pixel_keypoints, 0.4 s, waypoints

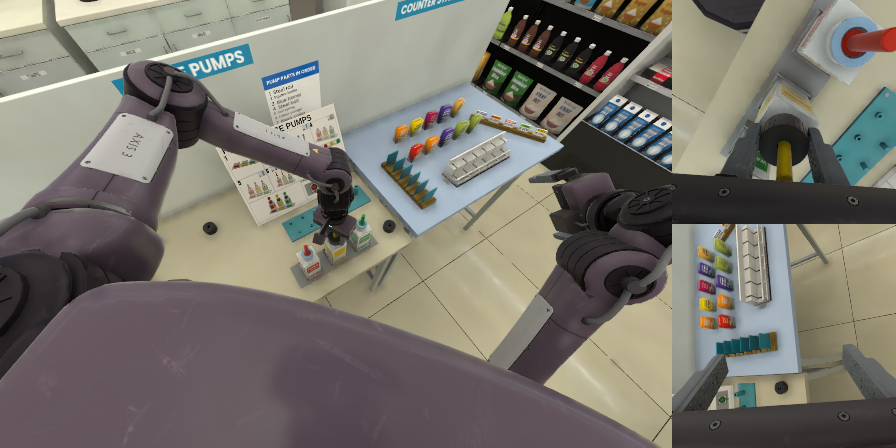R 412 -32 465, 20 -15 97, 44 90 5, 110. L -3 40 738, 1 51 86, -87 -43 26, 43. Base. Camera 1579, 0 -50 -87

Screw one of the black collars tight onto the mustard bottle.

R765483501 L498487501496507508500529494 B500500500
